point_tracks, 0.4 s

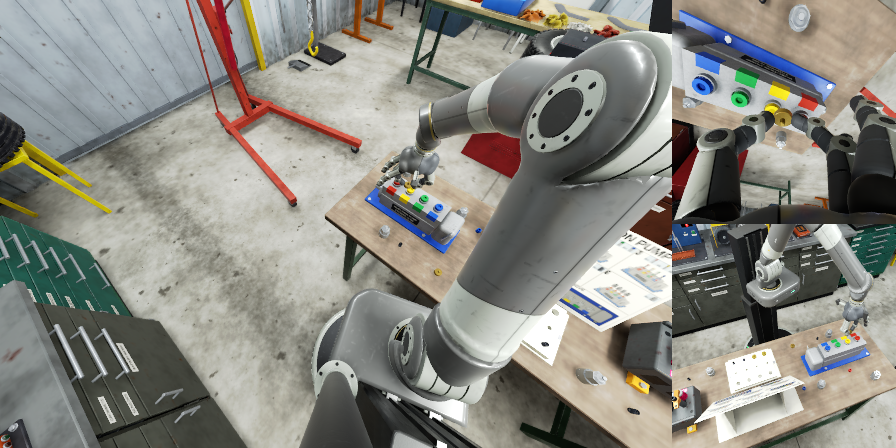R 257 -147 794, 6 36 93, -94 -30 17, 21, tips 0 -25 175, 30 95 176, 0 19 177, -30 94 176. Base. Camera 820, 0 -49 -87
0: (417.2, 160.5, 0.683)
1: (413.2, 183.1, 0.791)
2: (401.8, 179.9, 0.798)
3: (0.000, -0.025, 0.175)
4: (0.030, 0.095, 0.176)
5: (0.000, 0.019, 0.177)
6: (-0.030, 0.094, 0.176)
base: (0.000, 0.000, 0.000)

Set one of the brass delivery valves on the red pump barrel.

0: (407.6, 152.5, 0.718)
1: (403.1, 174.5, 0.828)
2: (396.1, 172.6, 0.833)
3: (0.000, -0.015, 0.173)
4: (0.030, 0.094, 0.176)
5: (0.000, 0.007, 0.173)
